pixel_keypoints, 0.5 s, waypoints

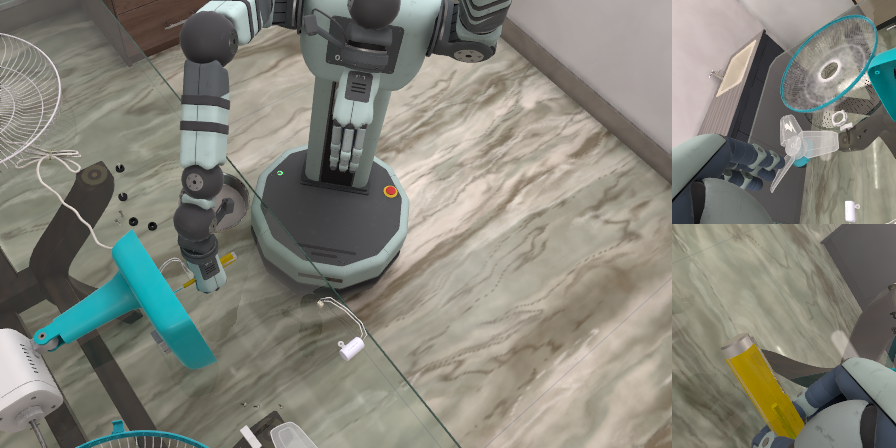R -260 100 1170, -45 15 88, 48 87 10, 0, tips 15 33 104, 15 39 103, 5 39 51, -9 36 47. L 8 -130 904, -10 50 86, 13 -85 51, 81, tips 13 10 103, 18 -89 104, 3 -89 105, -11 -90 102. Camera 1133, 11 -50 -86

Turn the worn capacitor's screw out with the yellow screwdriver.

R394595512362565495366577502t502528486i505479487m500499502r500500500 L514289500
